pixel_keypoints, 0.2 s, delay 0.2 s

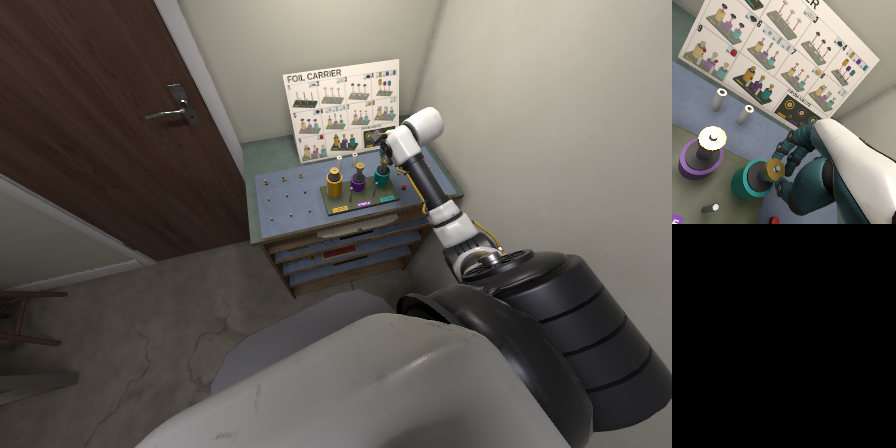R 168 -207 749, 0 51 86, -15 -85 50, 9, tips 10 36 122, 26 65 126, 5 55 122, -10 43 56, -22 42 51. Base. Camera 671, 0 -52 -86

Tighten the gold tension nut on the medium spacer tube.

R557356497550407500548401494t508524490i495479493m500491497r500500500l500500500 B500500500
